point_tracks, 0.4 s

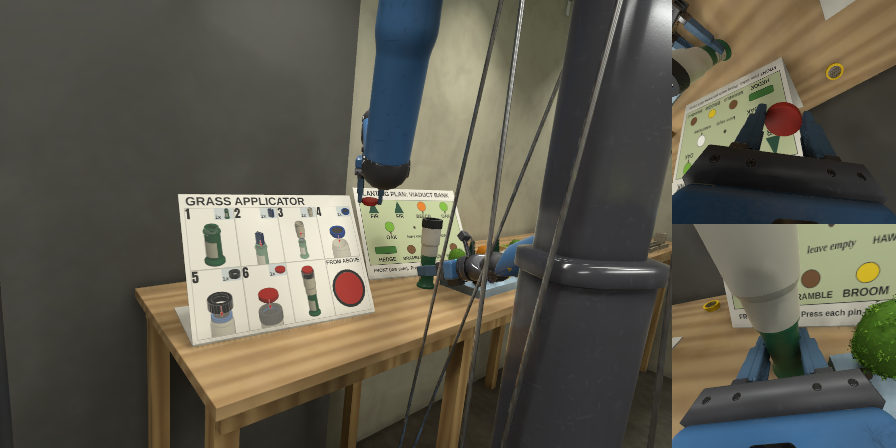R 270 136 1163, -60 13 79, 79 -6 61, 41. L 101 -74 1158, -4 93 37, -98 -10 16, 48. Base. Camera 372, 7 -98 -18
0: (460.6, 267.3, 1.068)
1: (419.3, 270.2, 1.144)
2: (432.7, 267.5, 1.182)
10: (372.2, 157.6, 1.114)
11: (357.7, 196.8, 1.163)
12: (380.8, 198.9, 1.152)
base: (0.000, 0.000, 0.000)

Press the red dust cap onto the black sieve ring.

0: (460.5, 267.3, 1.068)
1: (420.3, 270.1, 1.147)
2: (431.5, 267.7, 1.179)
10: (409.9, 158.8, 1.134)
11: (396.6, 198.2, 1.178)
12: (415.8, 200.8, 1.154)
